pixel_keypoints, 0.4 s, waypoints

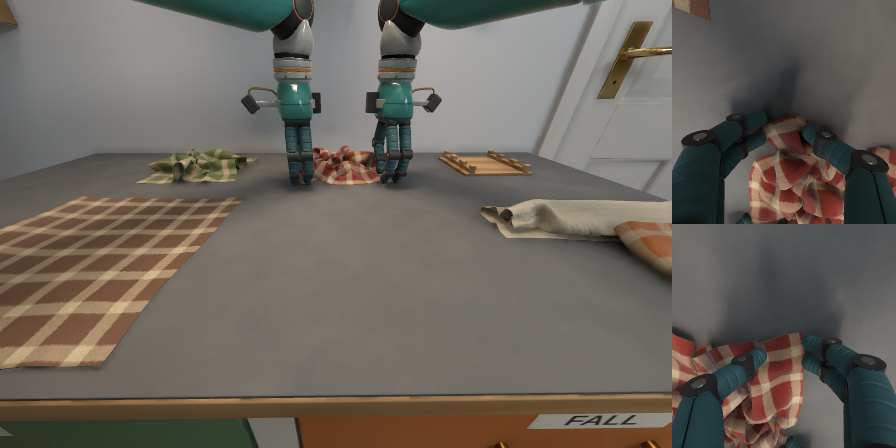R 95 -103 461, -1 87 49, 20 49 -85, 35, tips 0 -26 145, 12 26 147, -12 26 146. L -68 -98 453, 0 87 50, -18 -49 85, 36, tips 0 27 145, 12 -26 146, -12 -26 146. Base. Head 0 30. Camera 336, 0 -87 -50

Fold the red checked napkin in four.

R555317514546418480550422545t500526490i500478493m500479494 L459317514464419480464424547t500473490i500522494m500522494 B500500500
